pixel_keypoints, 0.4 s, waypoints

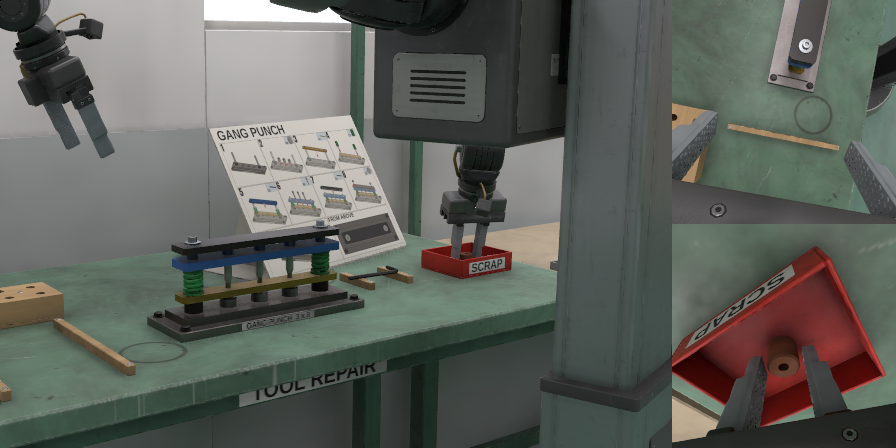R 245 55 1866, -8 90 43, -96 4 -26, 32. L -341 -111 1355, 32 86 41, 59 16 -79, 110. Base. Camera 1293, 1 -98 -19

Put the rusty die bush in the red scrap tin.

R637453500645539501611542499 L213258500
